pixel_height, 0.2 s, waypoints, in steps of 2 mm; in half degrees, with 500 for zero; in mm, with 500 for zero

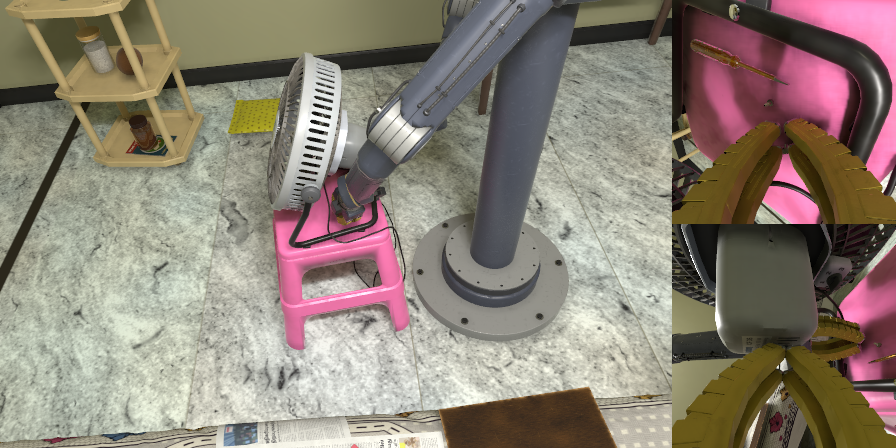R 26 975 1110, -71 -2 -70, -20 96 17, 0. L -90 1124 1041, -22 86 46, 38 50 -78, 4. Camera 1589, -7 74 66, 100 10 0

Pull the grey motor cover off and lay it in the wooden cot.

R377156308500500500501 L341213234500500500512
